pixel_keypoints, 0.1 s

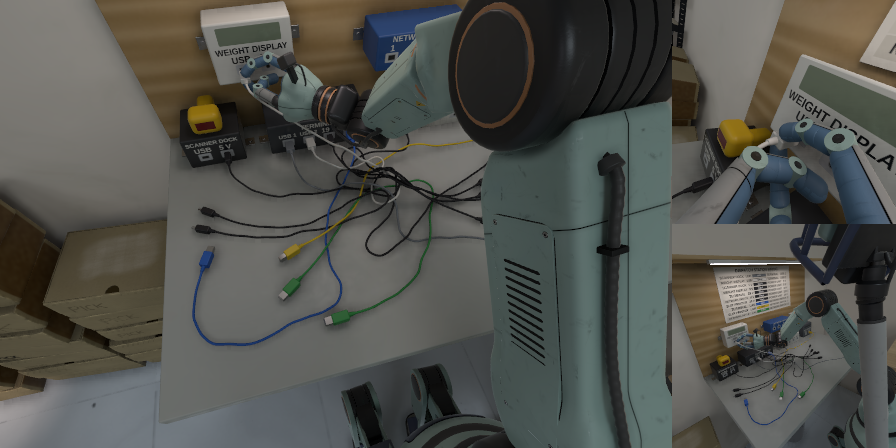R -162 -267 597, -89 -38 24, 44 -67 60, 17, tips 0 28 102, 10 -3 141, -10 0 142. Base. Head -15 56. Camera 1371, 0 -56 -83

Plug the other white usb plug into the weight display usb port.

R467308503407285506417275500t500500500i480499489m519499490 B500500500
